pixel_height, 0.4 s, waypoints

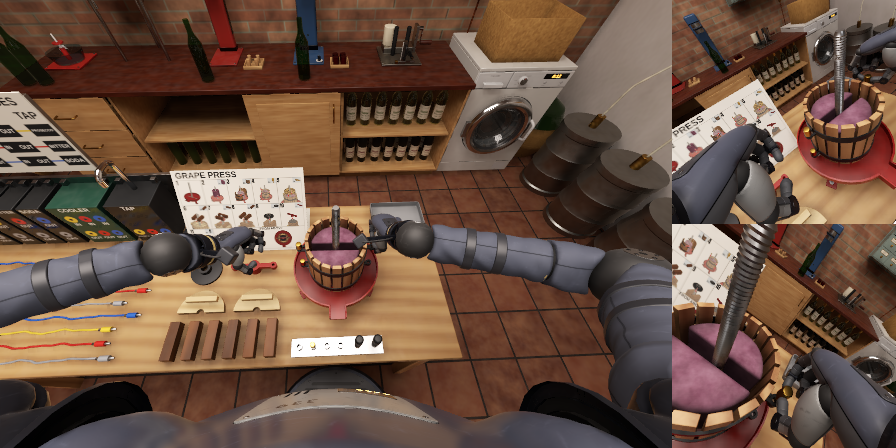R 104 612 366, -11 99 3, -13 -4 99, 4, tips 18 33 106, 18 59 108, 7 45 65, -10 42 58, -22 41 52. L -189 564 289, 30 95 -7, -23 0 -97, 13, tips 17 -27 106, 17 -67 108, 6 -44 74, -10 -40 66, -22 -39 60. Base. Head 0 55. Camera 832, 0 82 57, 100 0 0

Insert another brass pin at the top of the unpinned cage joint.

R372244204500499502498t500501500i500499500m500500500r500500500l501499501 L258258268500500501501t500500500i500500500m500500500r500500500l500501499 B500500501 E498500
